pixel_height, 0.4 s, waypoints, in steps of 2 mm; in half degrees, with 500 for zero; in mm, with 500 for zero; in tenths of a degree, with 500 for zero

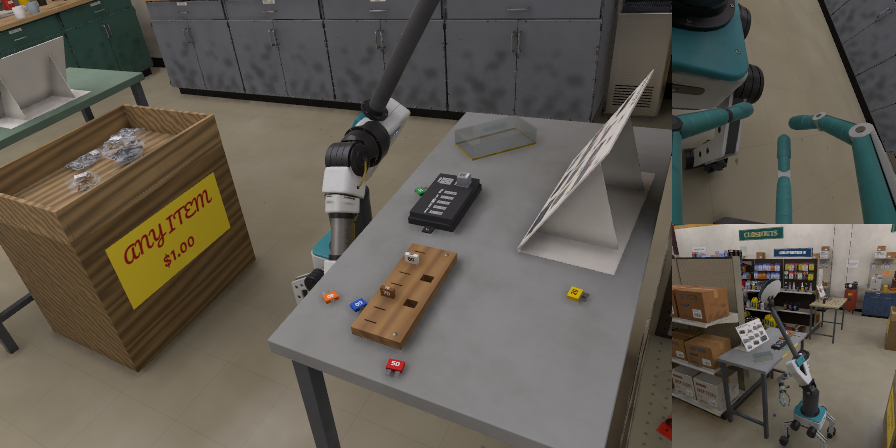R 139 1190 1650, -9 50 86, 90 -32 29, 34, tips 0 -44 200, 11 6 199, -12 7 200. Base. Camera 1636, -8 55 83, 99 15 0

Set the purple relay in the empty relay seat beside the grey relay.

R432263197487481439499t500500500i500500500m500500500 B500500500
